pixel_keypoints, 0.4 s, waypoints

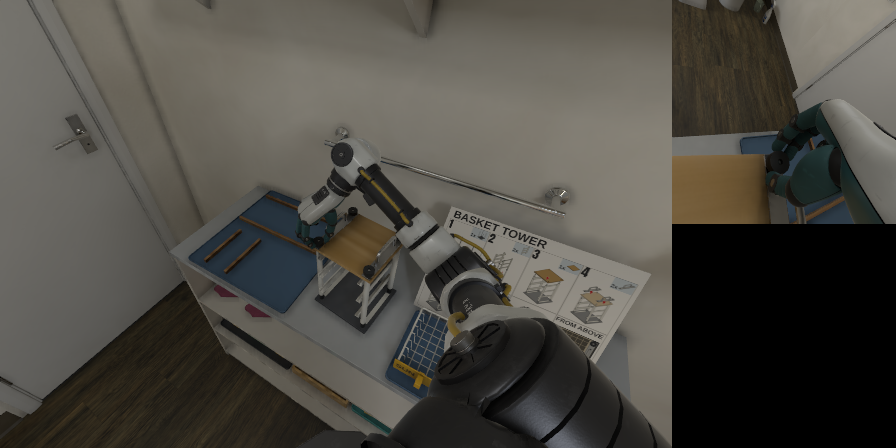R -42 37 741, 0 73 69, -94 24 -26, 20, tips 16 29 125, 24 64 125, 6 62 125, -10 40 66, -21 39 59. Base. Head -43 43. Camera 786, 0 -73 -68

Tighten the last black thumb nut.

R480463500486522494478523506t502527490i498488496m500489495r500500495l501501496 B500500500 E500499
